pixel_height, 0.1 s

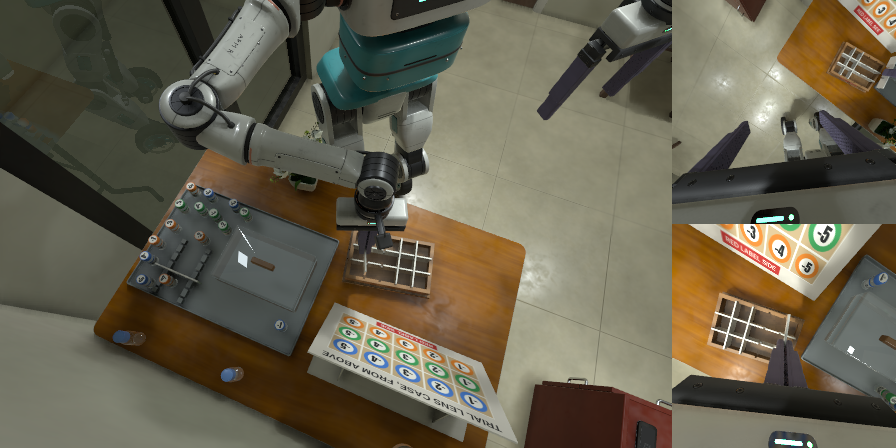R 70 736 238, 0 99 -13, -100 0 1, 3. L 425 472 422, 0 100 0, -93 0 -38, 128. Base. Camera 852, 1 93 37, 100 -1 0

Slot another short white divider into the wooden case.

R380250096499515500497 L579097380500500500500 B500500500
